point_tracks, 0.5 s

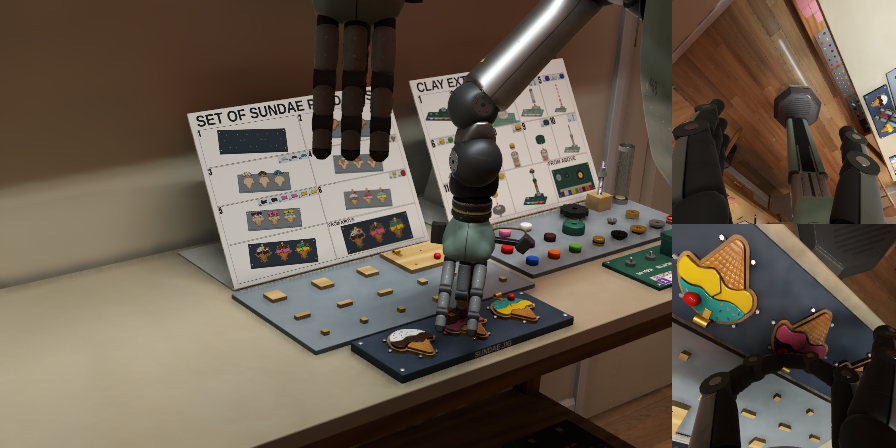R 196 128 1718, -4 95 32, -22 31 -93, 0, tips 0 -9 129, 23 97 134, 0 5 131, -23 97 133. L 15 -93 965, -3 93 36, 4 -35 93, 126, tips 0 76 145, 23 -74 147, 0 -74 147, -23 -74 147. Base. Camera 765, 4 -93 -36
0: (468.7, 232.5, 1.680)
1: (463.3, 303.9, 1.727)
2: (461.8, 308.8, 1.709)
3: (0.000, -0.009, 0.129)
4: (0.023, 0.097, 0.134)
5: (0.000, 0.005, 0.131)
6: (-0.023, 0.097, 0.133)
10: (357.8, -25.8, 0.923)
11: (354.2, 94.2, 1.034)
12: (349.8, 139.3, 0.897)
13: (0.000, 0.076, 0.145)
14: (0.023, -0.074, 0.147)
15: (0.000, -0.074, 0.147)
16: (-0.023, -0.074, 0.147)
base: (0.000, 0.000, 0.000)

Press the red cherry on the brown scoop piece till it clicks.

0: (468.2, 243.0, 1.685)
1: (462.8, 314.0, 1.733)
2: (461.2, 318.9, 1.714)
3: (0.000, -0.008, 0.129)
4: (0.023, 0.098, 0.133)
5: (0.000, 0.003, 0.130)
10: (358.0, -25.6, 0.922)
11: (354.5, 94.5, 1.033)
12: (350.1, 139.8, 0.896)
